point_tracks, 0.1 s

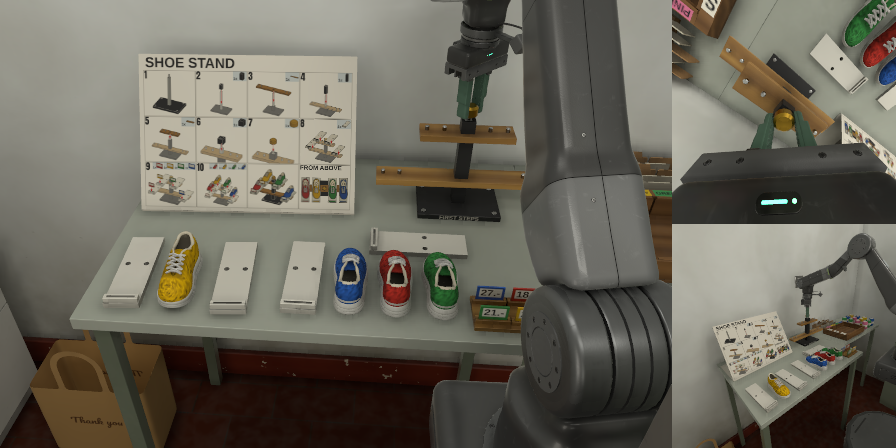R 242 -209 1081, 0 80 60, -77 38 -51, 28. Base. Camera 687, 0 -80 -60
0: (478.6, 41.7, 1.009)
1: (477.7, 103.3, 1.093)
2: (460.3, 110.9, 1.069)
base: (0.000, 0.000, 0.000)

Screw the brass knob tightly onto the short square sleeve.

0: (479.2, 41.9, 1.008)
1: (478.7, 105.6, 1.085)
2: (460.6, 109.2, 1.073)
